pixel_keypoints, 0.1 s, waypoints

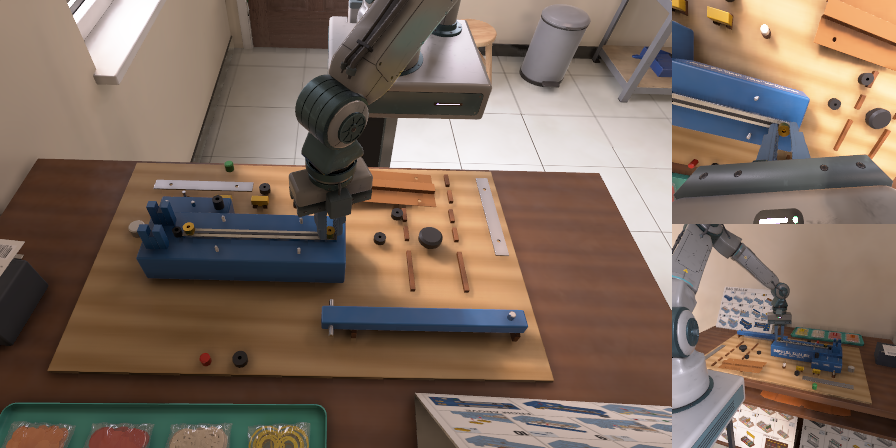R -10 7 701, -2 63 77, 94 -25 23, 16. Base. Camera 646, 3 -63 -77

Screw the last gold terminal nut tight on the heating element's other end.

R494424499479510499506501500 B500500500
